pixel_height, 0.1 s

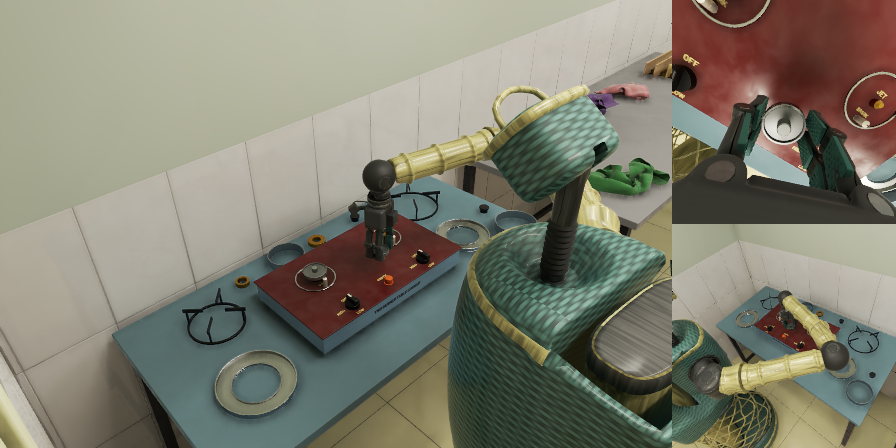R 72 926 1253, -1 100 0, 49 1 87, 51. Base. Camera 1080, -3 56 83, 100 6 0

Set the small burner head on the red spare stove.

R381233161501501500494 B500500500
